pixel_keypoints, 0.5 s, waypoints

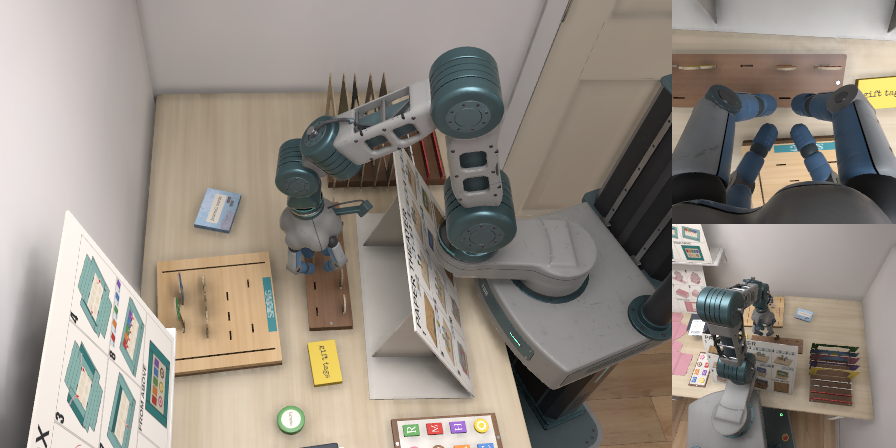R -34 63 1325, 9 58 81, -64 66 -40, 28, tips 0 -23 157, 24 0 157, 0 23 157, -23 0 157. Base. Camera 2017, 7 -59 -80

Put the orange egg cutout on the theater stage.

R488499511504539510487568509t500500500i500500500m500500500r500500500 B500500500
